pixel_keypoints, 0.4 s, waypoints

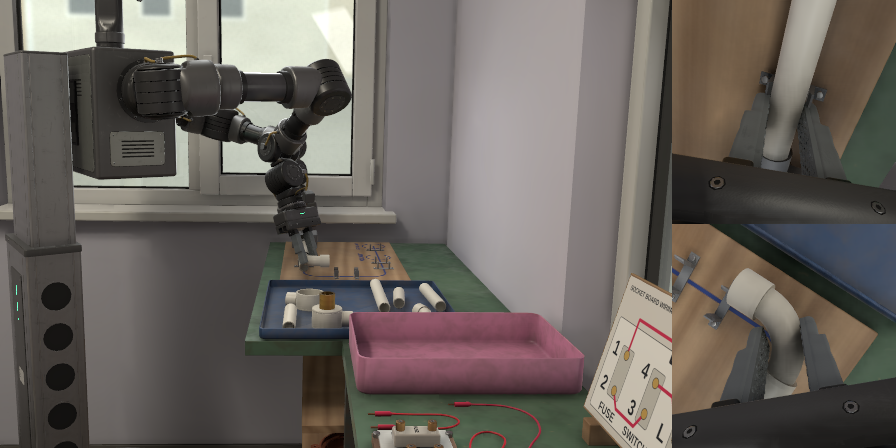R -67 82 1747, 30 95 -13, -68 12 -72, 26. L -91 61 2037, 17 98 14, -98 17 -1, 24. Base. Camera 437, 2 -99 -17

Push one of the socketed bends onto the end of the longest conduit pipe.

R458495503475563497469564508 L460469500465532499471530499 B500500500
